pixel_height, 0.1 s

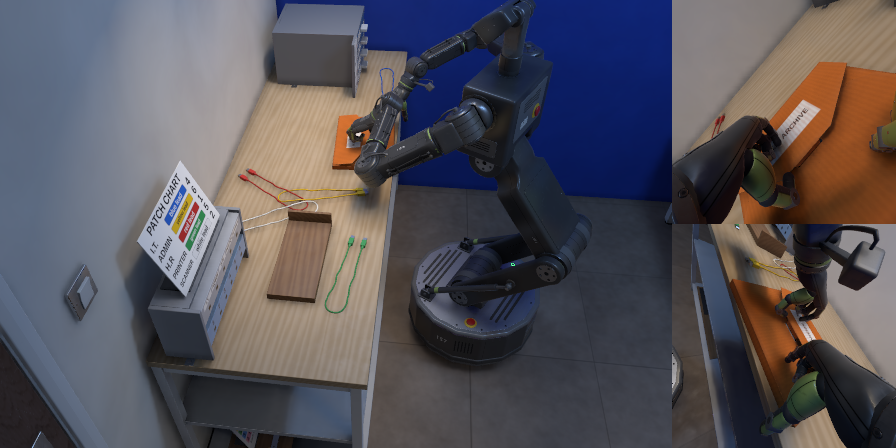R 173 1320 1933, -3 100 -1, -83 -3 -56, 66, tips 15 -11 123, 15 98 126, 6 44 74, -10 40 66, -22 39 59. L 50 1325 1815, -3 100 -4, 94 1 -34, 27, tips 16 -17 107, 16 -74 107, 6 -44 74, -10 -40 66, -21 -39 59. Base. Camera 1351, -2 69 72, 100 4 0

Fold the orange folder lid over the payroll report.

R393125020502500496496t500500500i502493502m500500500r500500500l500500500 L360144022501500501501t501499500i499497501m500500500r500500500l500500499 B500500500
